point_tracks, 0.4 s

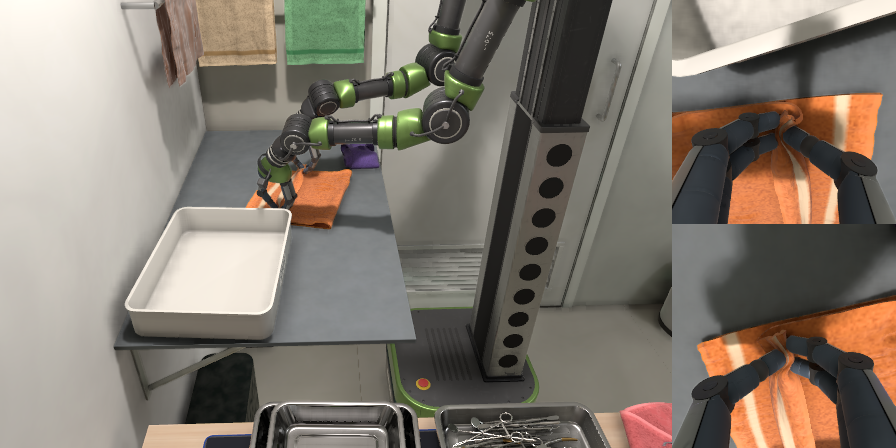R -98 -170 1597, 1 83 56, 95 17 -27, 0, tips 0 -7 140, 12 10 145, -12 12 145. L -154 -42 1406, 1 83 56, -92 -22 34, 2, tips 0 7 140, 12 -12 145, -12 -11 145. Base. Camera 781, -1 -83 -56
0: (300.6, 129.0, 1.530)
1: (299.3, 165.7, 1.600)
2: (305.6, 166.6, 1.595)
3: (0.000, -0.007, 0.140)
4: (0.012, 0.010, 0.145)
5: (-0.012, 0.012, 0.145)
10: (273.4, 166.7, 1.339)
11: (273.1, 206.2, 1.409)
12: (280.3, 208.0, 1.402)
13: (0.000, 0.007, 0.140)
14: (0.012, -0.012, 0.145)
15: (-0.012, -0.011, 0.145)
base: (0.000, 0.000, 0.000)

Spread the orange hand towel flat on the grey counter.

0: (300.2, 129.6, 1.532)
1: (298.8, 166.2, 1.601)
2: (305.1, 167.1, 1.596)
3: (0.000, 0.013, 0.128)
4: (0.012, -0.009, 0.135)
5: (-0.012, -0.009, 0.135)
10: (272.4, 167.2, 1.341)
11: (272.6, 206.8, 1.411)
12: (279.2, 208.3, 1.404)
13: (0.000, -0.013, 0.129)
14: (0.012, 0.009, 0.134)
15: (-0.012, 0.009, 0.135)
